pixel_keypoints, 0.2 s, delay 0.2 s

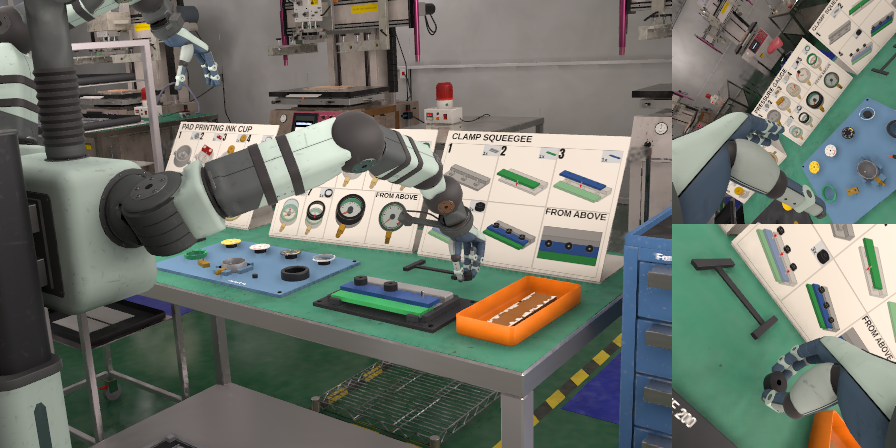R 250 96 1497, 6 97 24, 62 -22 75, 19, tips 13 23 104, 20 55 105, 5 56 105, -9 36 47. L -283 -288 1585, 6 97 24, -64 22 -74, 81, tips 13 10 103, 18 -89 104, 3 -89 105, -11 -90 102. Base. Camera 1298, -6 -97 -24

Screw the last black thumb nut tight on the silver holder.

R617463476620558479617553475t501512497i500494498m500494498r500500500 L356199500343292500380286500 B500500500
